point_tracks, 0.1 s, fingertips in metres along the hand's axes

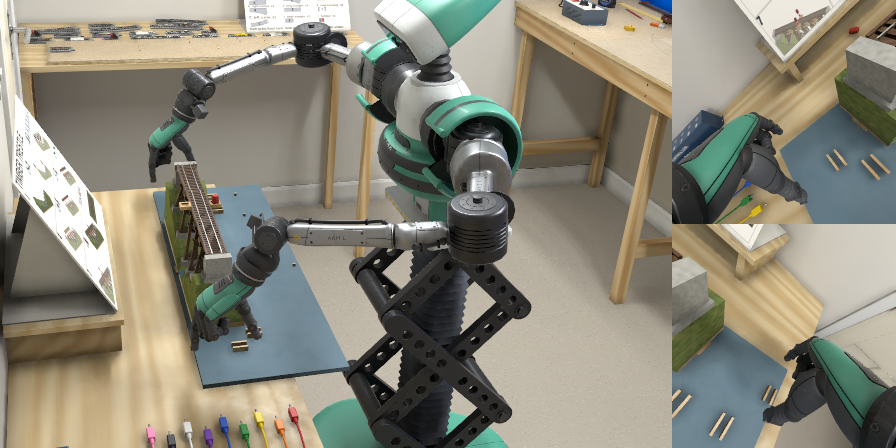R -390 -122 2184, 11 86 50, -95 24 -21, 56, tips 15 -3 124, 15 93 127, 6 44 74, -10 40 66, -21 39 59. L -193 198 1582, 7 87 48, 98 -16 14, 65, tips 16 9 124, 15 -99 126, 6 -43 74, -10 -40 66, -22 -39 60. Base. Camera 981, 6 -89 -46
0: (160.8, 125.4, 2.125)
1: (186.8, 167.8, 2.193)
2: (155.2, 175.2, 2.176)
3 thumb: (0.015, -0.003, 0.124)
4 index: (0.015, 0.093, 0.127)
5 middle: (0.006, 0.044, 0.074)
6 ring: (-0.010, 0.040, 0.066)
7 little: (-0.021, 0.039, 0.059)
10: (213.4, 279.0, 1.525)
11: (247.4, 333.5, 1.588)
12: (198.3, 342.2, 1.577)
13 thumb: (0.016, 0.009, 0.124)
14 index: (0.015, -0.099, 0.126)
15 middle: (0.006, -0.043, 0.074)
16 ring: (-0.010, -0.040, 0.066)
17 little: (-0.022, -0.039, 0.060)
base: (0.000, 0.000, 0.000)

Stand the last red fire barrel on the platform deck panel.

0: (165.1, 103.3, 2.100)
1: (185.8, 148.5, 2.169)
2: (157.2, 153.9, 2.148)
3 thumb: (0.015, 0.007, 0.124)
4 index: (0.015, 0.095, 0.126)
5 middle: (0.007, 0.043, 0.074)
6 ring: (-0.010, 0.041, 0.065)
7 little: (-0.021, 0.040, 0.059)
10: (212.5, 247.8, 1.527)
11: (236.8, 310.1, 1.584)
12: (186.3, 307.2, 1.580)
14 index: (0.015, -0.103, 0.125)
17 little: (-0.022, -0.039, 0.059)
